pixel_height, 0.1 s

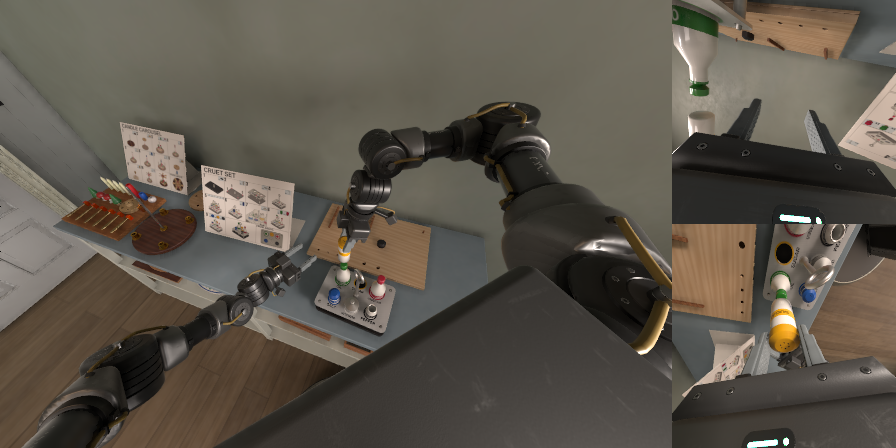R 28 533 384, -23 97 -2, 12 1 -99, 38. L -105 670 437, 67 14 73, -73 0 68, 62. Base. Camera 814, 0 76 65, 100 0 0

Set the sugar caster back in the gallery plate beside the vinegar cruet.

R357249256499488500490 L305252143 B500500500
